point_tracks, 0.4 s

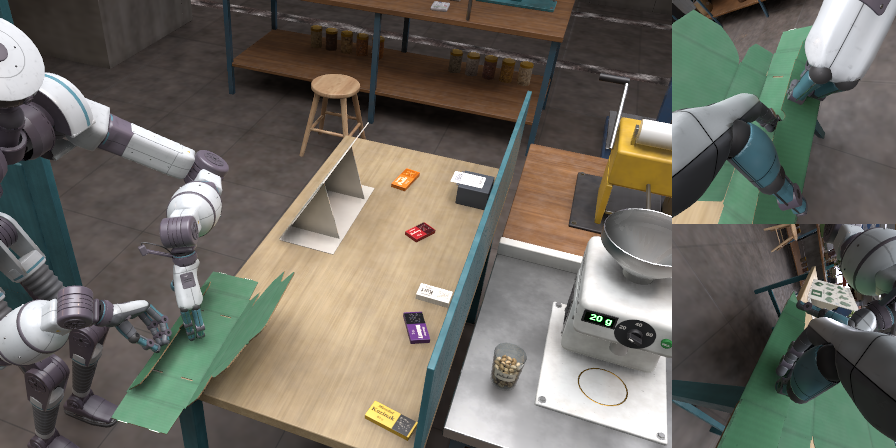R -468 311 1734, 57 77 30, 34 -55 76, 4, tips 21 46 153, 29 70 155, 6 70 154. L -414 246 1841, -15 59 79, -40 -77 50, 119, tips 21 14 152, 30 -130 153, 7 -132 154. Base. Camera 2135, 3 -80 -60
0: (125.9, 308.5, 1.698)
1: (153.8, 345.0, 1.725)
2: (158.7, 338.7, 1.743)
3: (0.021, 0.046, 0.153)
4: (0.029, 0.070, 0.155)
5: (0.006, 0.070, 0.154)
10: (184.4, 289.6, 1.746)
11: (178.8, 291.2, 1.876)
12: (193.2, 333.0, 1.806)
13: (0.021, 0.014, 0.152)
14: (0.030, -0.130, 0.153)
15: (0.007, -0.132, 0.154)
base: (0.000, 0.000, 0.000)

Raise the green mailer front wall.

0: (115.9, 305.2, 1.706)
1: (145.6, 340.9, 1.727)
2: (151.0, 334.2, 1.747)
4: (0.029, 0.070, 0.154)
5: (0.006, 0.073, 0.156)
10: (181.9, 292.5, 1.753)
11: (171.1, 296.3, 1.876)
12: (191.9, 335.6, 1.813)
15: (0.008, -0.131, 0.155)
